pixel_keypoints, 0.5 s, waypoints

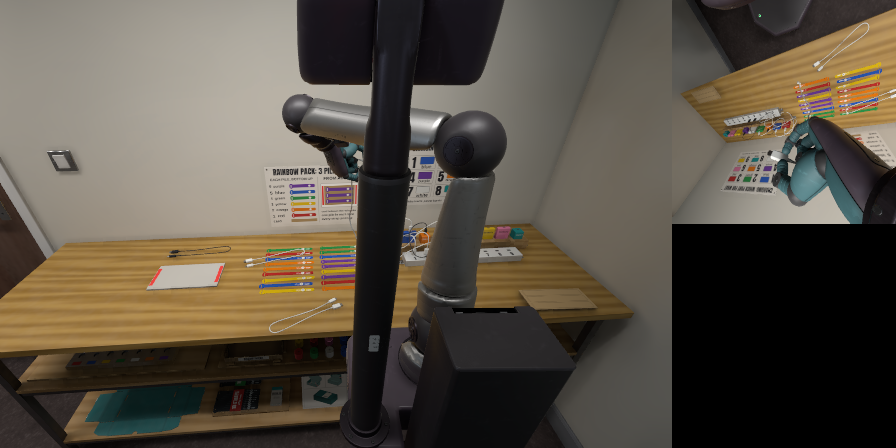R 82 -165 815, 79 -19 58, -14 87 48, 2, tips 18 35 106, 19 58 108, 7 45 62, -10 43 56, -22 42 51. Base. Camera 823, 0 -85 -52

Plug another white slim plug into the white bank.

R496410505534401501532409497t503518490i503482487m500500500r500499500l500500500 B500500500
